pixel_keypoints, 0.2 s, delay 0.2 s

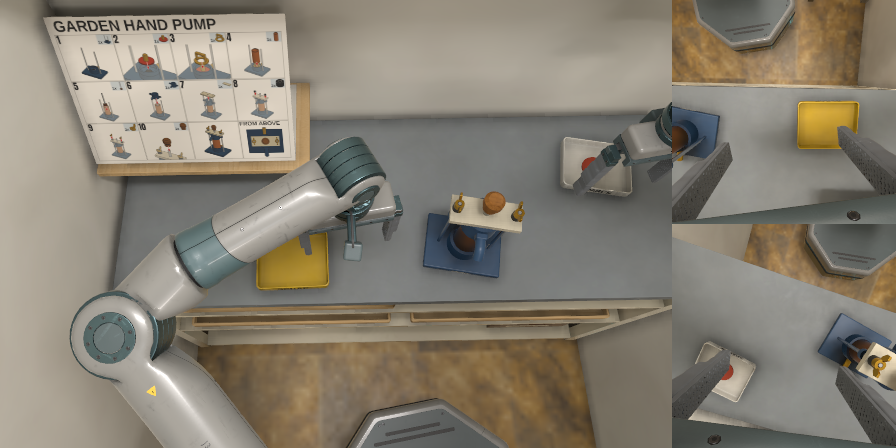R 494 -76 891, 1 35 94, -98 18 -6, 128. L 20 27 880, 1 36 93, -98 17 -6, 128. Base. Camera 1916, 0 -35 -94

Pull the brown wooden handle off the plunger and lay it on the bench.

R822384499821424500741445499 L515484497470533497554511498 B500502496
